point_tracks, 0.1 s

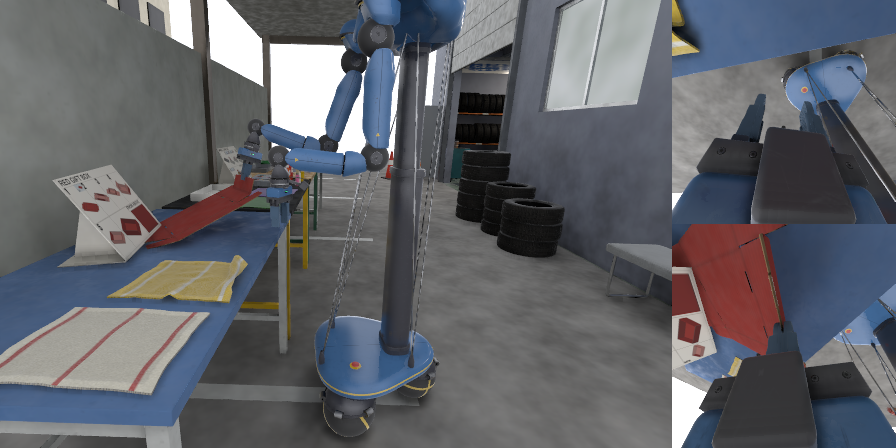R -402 -203 1573, -25 96 9, 77 15 62, 2. L -195 -8 1250, -2 97 25, 37 -23 90, 50. Base. Camera 1232, 3 -97 -26
0: (249.9, 149.9, 1.562)
1: (241.2, 176.2, 1.566)
2: (245.9, 177.3, 1.579)
10: (278.7, 186.5, 1.219)
11: (284.3, 218.4, 1.282)
12: (274.0, 222.9, 1.218)
base: (0.000, 0.000, 0.000)

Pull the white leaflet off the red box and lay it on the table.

0: (261.0, 165.2, 1.609)
1: (248.6, 188.9, 1.600)
2: (252.4, 190.5, 1.612)
10: (279.1, 186.2, 1.220)
11: (284.7, 218.2, 1.282)
12: (274.4, 222.6, 1.219)
